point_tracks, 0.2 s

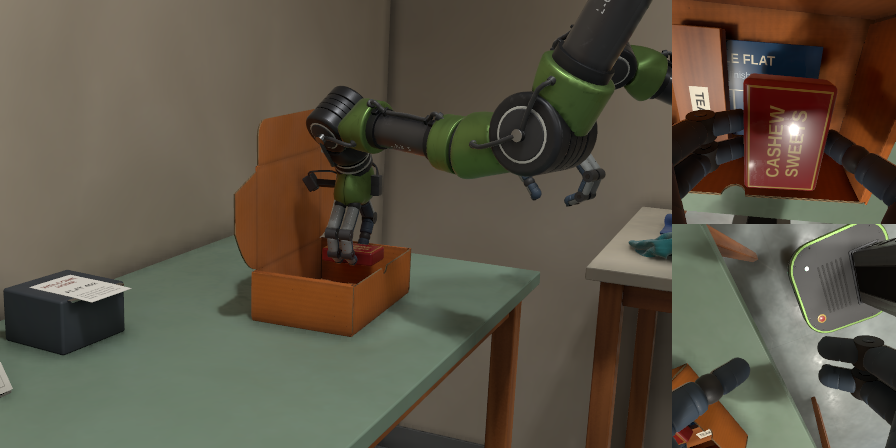R 338 -33 1467, -1 98 20, 74 15 -66, 48, tips 0 -33 129, 12 31 131, -12 32 131. L 28 50 1502, -2 98 22, 40 -19 90, 51, tips 0 35 135, 12 -34 136, -12 -34 136. Base. Camera 455, 3 -97 -22
0: (558.0, 124.0, 1.443)
1: (534.1, 198.7, 1.490)
2: (572.9, 204.5, 1.445)
3: (0.000, -0.033, 0.129)
4: (0.012, 0.031, 0.131)
5: (-0.012, 0.032, 0.131)
10: (354.5, 180.2, 1.476)
11: (361.1, 249.9, 1.534)
12: (343.9, 260.0, 1.470)
13: (0.000, 0.035, 0.135)
14: (0.012, -0.034, 0.136)
15: (-0.012, -0.034, 0.136)
base: (0.000, 0.000, 0.000)

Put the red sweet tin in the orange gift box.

0: (558.6, 123.9, 1.442)
1: (534.6, 198.6, 1.489)
2: (573.6, 204.4, 1.445)
4: (0.012, 0.032, 0.130)
5: (-0.012, 0.032, 0.130)
10: (353.7, 201.2, 1.483)
11: (358.3, 270.8, 1.535)
12: (344.6, 279.5, 1.484)
13: (0.000, 0.028, 0.134)
14: (0.012, -0.027, 0.134)
15: (-0.012, -0.027, 0.134)
